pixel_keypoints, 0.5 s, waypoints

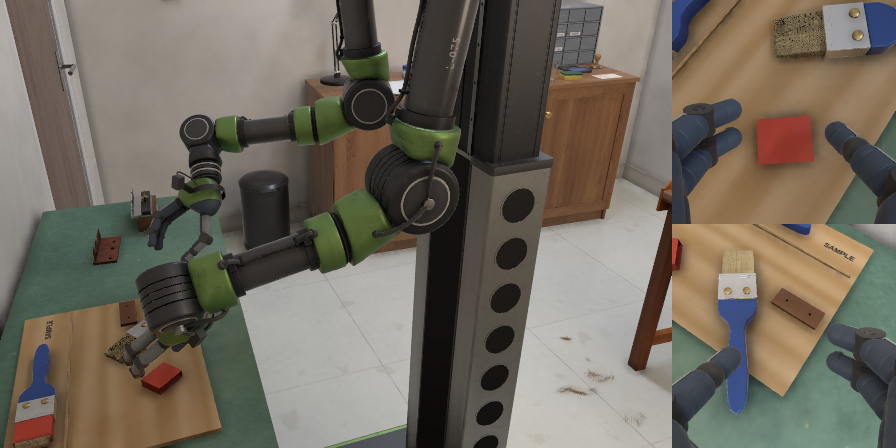R -315 47 1159, -46 88 -15, -83 -36 42, 62, tips 0 -40 145, 12 39 146, -12 39 147. L -283 208 961, -52 59 62, 62 -25 75, 61, tips 0 39 146, 12 -39 147, -12 -39 147. Base. Camera 677, -1 -89 -45

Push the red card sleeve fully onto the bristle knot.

R367455500352548499320523501t500500500i500500500m500501500 L353664515347700516303734513t500500500i500500500m500500500 B500500500
